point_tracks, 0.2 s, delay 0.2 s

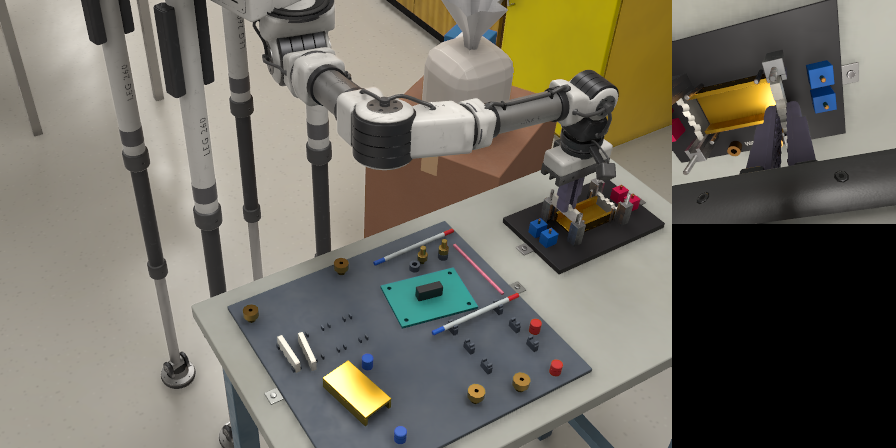R 409 -38 1500, 1 75 66, -87 33 -36, 7. Base. Camera 1038, 0 -75 -66
0: (578.4, 146.8, 1.420)
1: (571.8, 199.2, 1.505)
2: (559.9, 204.1, 1.495)
base: (0.000, 0.000, 0.000)

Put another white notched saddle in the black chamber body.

0: (577.2, 152.3, 1.427)
1: (569.1, 204.6, 1.511)
2: (560.3, 208.3, 1.503)
